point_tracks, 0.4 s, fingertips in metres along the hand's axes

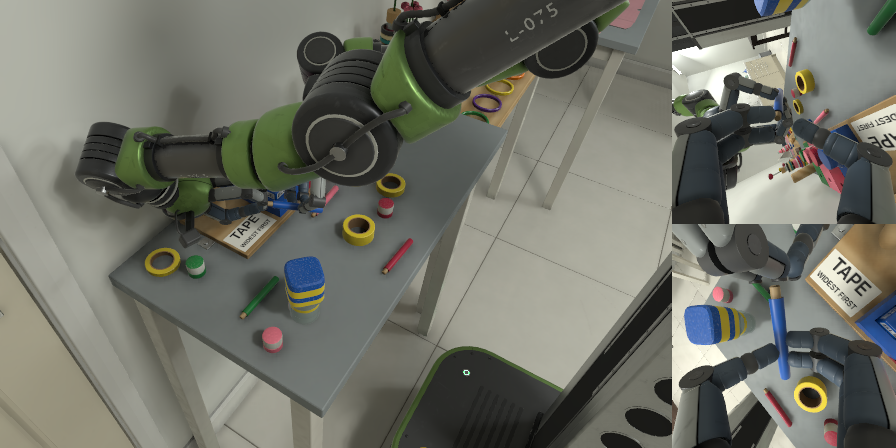R -59 -21 823, -27 88 38, -33 -46 83, 6, tips 0 -13 127, 12 10 130, -12 10 130. L -114 -31 800, 90 10 42, -42 41 81, 17, tips 0 17 130, 12 -17 131, -12 -17 130. Base. Camera 689, 3 -69 -72
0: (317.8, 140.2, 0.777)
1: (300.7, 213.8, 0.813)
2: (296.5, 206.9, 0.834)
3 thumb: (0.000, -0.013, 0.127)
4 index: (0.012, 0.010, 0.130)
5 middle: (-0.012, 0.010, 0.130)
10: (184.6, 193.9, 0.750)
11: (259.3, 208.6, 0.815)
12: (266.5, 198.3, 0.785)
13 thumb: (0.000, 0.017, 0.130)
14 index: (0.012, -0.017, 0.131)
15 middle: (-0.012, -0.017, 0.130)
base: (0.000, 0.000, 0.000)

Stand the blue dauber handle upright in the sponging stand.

0: (318.2, 139.6, 0.777)
1: (300.4, 212.3, 0.815)
2: (297.1, 206.9, 0.832)
3 thumb: (0.000, -0.006, 0.123)
4 index: (0.012, 0.003, 0.126)
5 middle: (-0.012, 0.003, 0.126)
10: (205.8, 195.9, 0.761)
11: (277.8, 210.2, 0.826)
12: (285.6, 200.1, 0.797)
13 thumb: (0.000, 0.018, 0.129)
14 index: (0.012, -0.017, 0.130)
